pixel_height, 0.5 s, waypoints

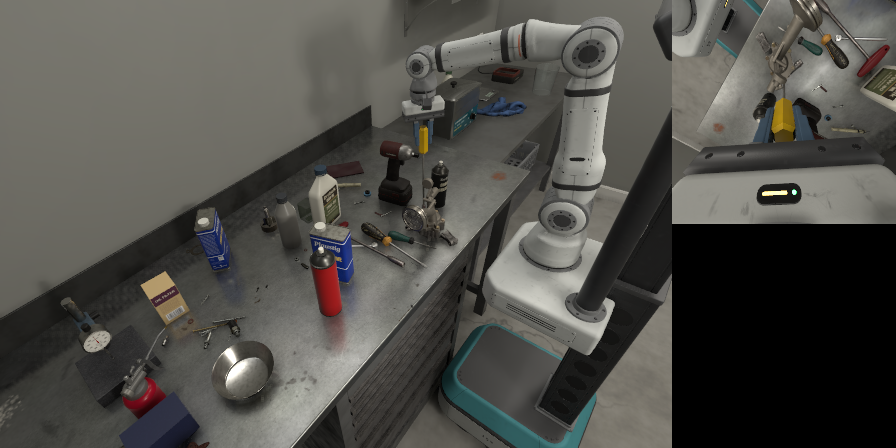R 210 543 1013, 6 100 -3, -100 6 -4, 25. Base. Camera 853, -6 64 77, 100 10 0

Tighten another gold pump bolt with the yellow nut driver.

R422139310501524499490
